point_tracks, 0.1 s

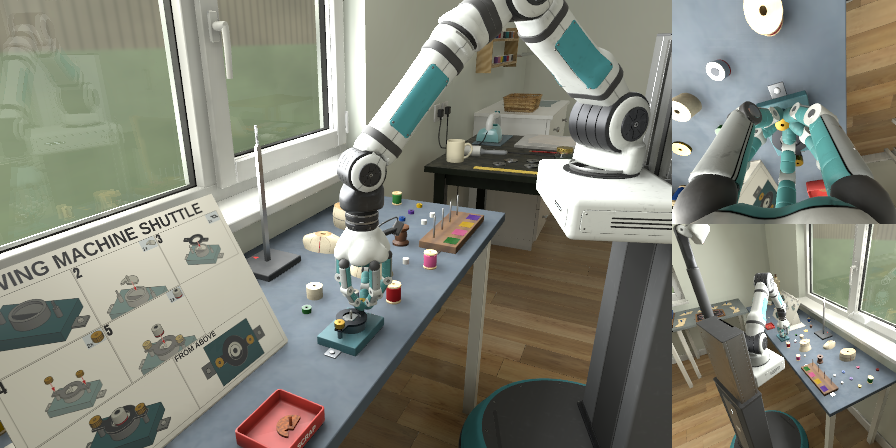R 52 143 904, 3 94 35, -20 35 -92, 11, tips 0 -14 146, 12 -4 146, 9 8 147, -1 14 146, -15 -4 147. Base. Camera 506, -3 -94 -35
0: (361.3, 239.9, 0.863)
1: (363.4, 294.3, 0.919)
2: (360.9, 302.5, 0.890)
3: (0.000, -0.014, 0.146)
4: (0.012, -0.004, 0.146)
5: (0.009, 0.008, 0.147)
6: (-0.001, 0.014, 0.146)
7: (-0.015, -0.004, 0.147)
base: (0.000, 0.000, 0.000)

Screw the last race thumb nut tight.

0: (360.3, 240.0, 0.863)
1: (364.1, 296.2, 0.912)
2: (358.1, 300.5, 0.898)
3: (0.000, -0.005, 0.141)
4: (0.003, 0.002, 0.140)
5: (0.000, -0.001, 0.140)
6: (0.002, -0.001, 0.139)
7: (-0.001, -0.002, 0.139)
